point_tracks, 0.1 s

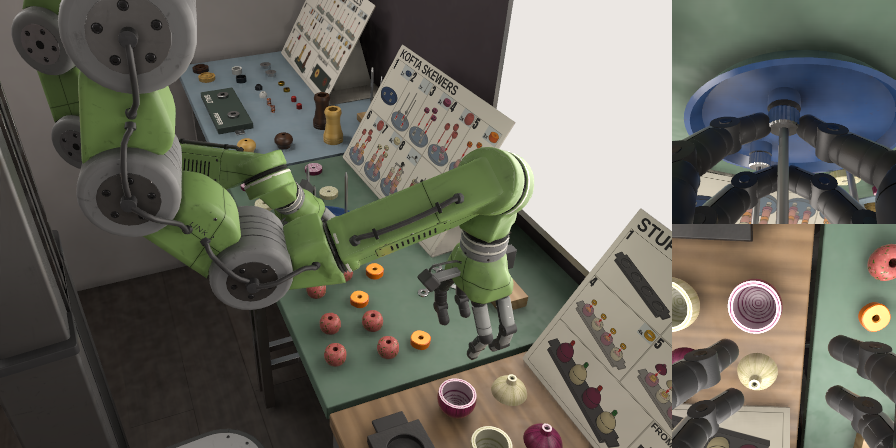R 192 152 910, 1 80 60, -41 -54 73, 56, tips 18 -36 147, 18 36 147, -18 36 147, -18 -36 146. L -33 11 1250, 33 36 87, -83 -32 45, 14, tips 18 14 146, 18 -16 146, -18 -5 144, -18 6 143. Base. Camera 795, -1 -80 -59
0: (478.9, 264.9, 0.838)
1: (483.5, 346.5, 0.882)
2: (453.6, 311.7, 0.938)
3: (0.018, -0.036, 0.147)
4: (0.018, 0.036, 0.147)
5: (-0.018, 0.036, 0.147)
6: (-0.018, -0.036, 0.146)
10: (295.1, 205.2, 1.145)
11: (311.1, 225.9, 1.257)
12: (325.3, 231.6, 1.242)
13: (0.018, 0.014, 0.146)
14: (0.018, -0.016, 0.146)
15: (-0.018, -0.005, 0.144)
16: (-0.018, 0.006, 0.143)
base: (0.000, 0.000, 0.000)

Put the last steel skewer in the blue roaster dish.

0: (479.0, 264.8, 0.838)
1: (483.6, 346.5, 0.882)
2: (453.7, 311.7, 0.938)
5: (-0.018, 0.035, 0.147)
6: (-0.018, -0.035, 0.147)
10: (289.7, 203.4, 1.152)
11: (314.7, 227.3, 1.255)
12: (321.8, 231.6, 1.244)
13: (0.018, 0.001, 0.141)
14: (0.019, 0.004, 0.138)
15: (-0.018, 0.006, 0.138)
16: (-0.018, -0.005, 0.138)
